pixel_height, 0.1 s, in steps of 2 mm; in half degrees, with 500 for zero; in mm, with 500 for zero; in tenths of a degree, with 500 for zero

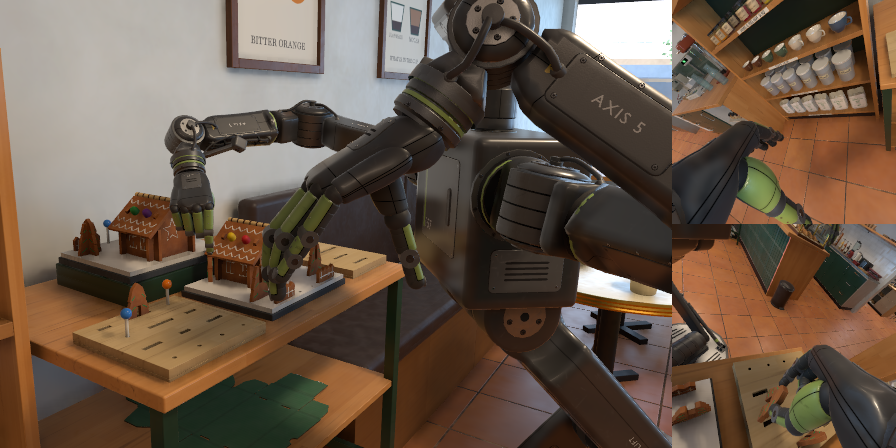R -230 283 1044, 13 99 3, 22 0 -98, 13, tips 15 27 124, 15 65 125, 7 44 64, -10 41 57, -21 41 51. L 14 152 466, 0 100 0, 99 0 13, 96, tips 15 12 123, 21 -106 124, 4 -106 125, -13 -107 122, -28 -104 102. Base. Camera 1236, 1 22 97, 100 -2 0

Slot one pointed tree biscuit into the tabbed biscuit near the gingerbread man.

R226233484501459499487t500508498i501492498m500500500r499500500l500500500 L347276542500500500500 B500500500
